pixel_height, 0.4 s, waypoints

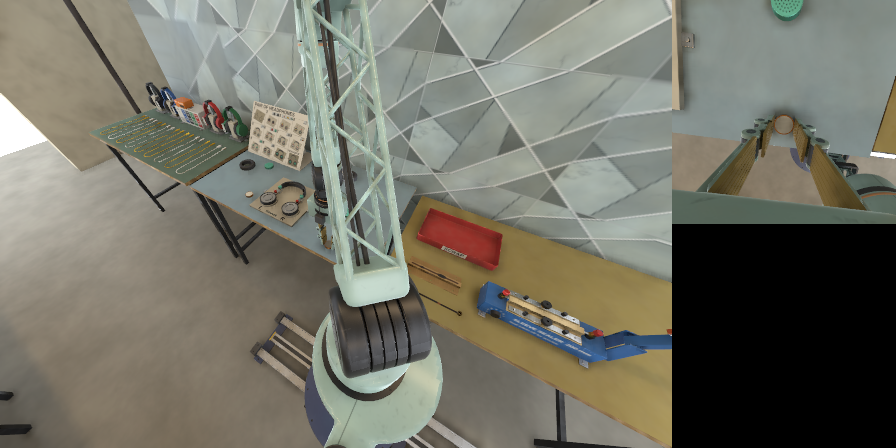R -29 755 565, 0 100 0, 86 0 -52, 39. Base. Camera 792, 0 75 66, 100 0 0

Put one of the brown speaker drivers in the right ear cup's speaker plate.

R321229076500500500497 B500500500
